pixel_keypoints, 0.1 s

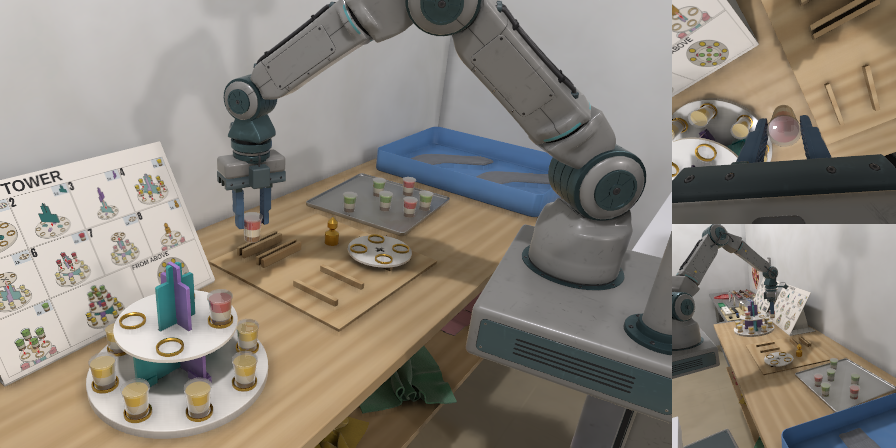R -153 -9 1052, -5 90 44, 86 -18 47, 37. Camera 630, 6 -90 -43

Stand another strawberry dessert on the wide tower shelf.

R392412452379513455407505454
